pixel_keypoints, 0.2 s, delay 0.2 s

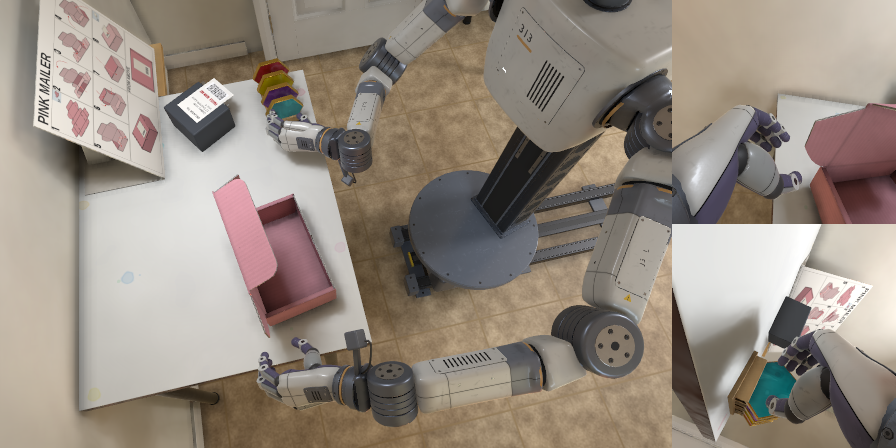R -114 -247 1097, -30 -69 66, -95 31 -11, 43, tips 15 18 124, 22 75 125, 4 76 126, -12 76 121, -27 79 109. L -95 225 803, -44 -29 85, 86 -42 29, 43, tips 15 -18 124, 21 -76 125, 4 -75 125, -13 -76 121, -28 -78 109. Camera 1761, -2 -40 -92

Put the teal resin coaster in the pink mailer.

R464388504462340503440349503t499500500i500499501m500500500l499499500 L471749499460676498430701500t500500500i500500500l500500499
